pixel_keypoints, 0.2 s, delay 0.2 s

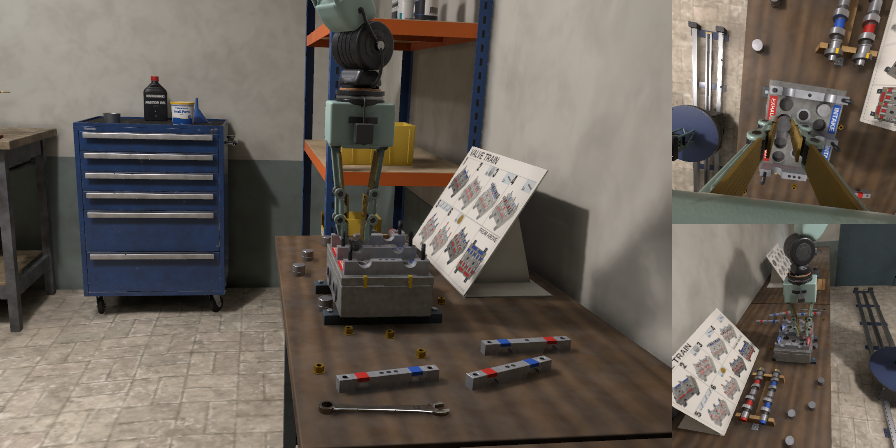R 36 10 1175, -3 97 23, 99 0 14, 26. Base. Camera 427, 3 -97 -23

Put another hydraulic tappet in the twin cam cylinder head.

R519421501508513502526513501 B500500500
